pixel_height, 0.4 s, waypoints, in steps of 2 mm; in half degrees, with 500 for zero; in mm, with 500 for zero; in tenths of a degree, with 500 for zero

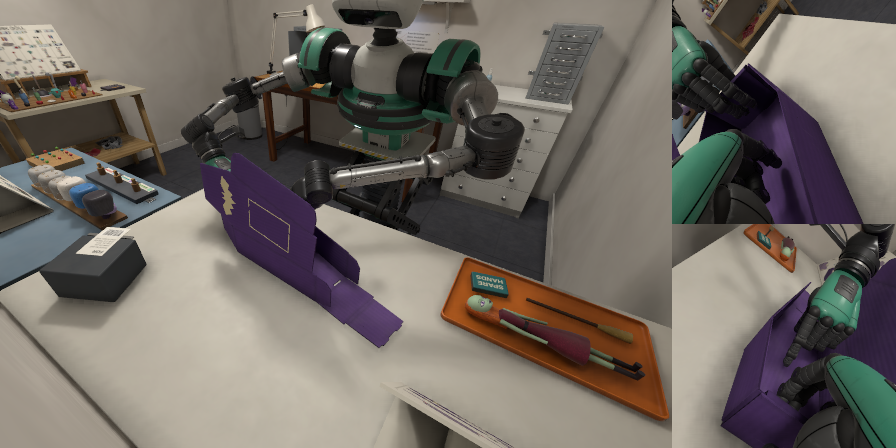R -236 447 675, 9 99 -11, 73 -14 -67, 30, tips 15 25 125, 24 69 126, 7 70 126, -10 38 64, -21 39 59. L -109 467 563, -9 99 -9, 74 0 -67, 61, tips 15 5 125, 14 -98 126, 6 -44 73, -10 -41 65, -21 -39 59. Base. Camera 1272, 2 59 81, 100 -3 0

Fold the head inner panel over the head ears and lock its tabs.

R243210407507499502501t500499500i500500500m500501500r499505512l500500500 L290216442502495498510t500507499i501493498m500500500r500501500l500500500 B500500500
